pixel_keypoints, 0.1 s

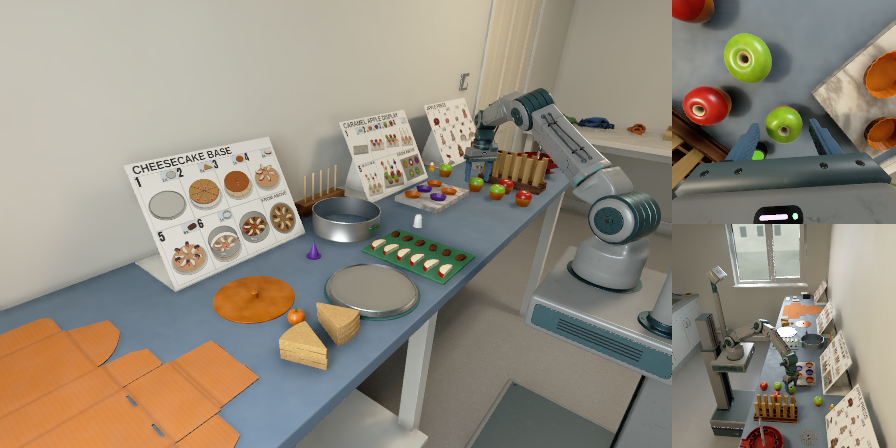R 548 -178 1613, -2 91 41, -98 7 -20, 70. Base. Camera 544, 3 -91 -42

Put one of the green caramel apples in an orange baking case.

R643391504648435504627437504
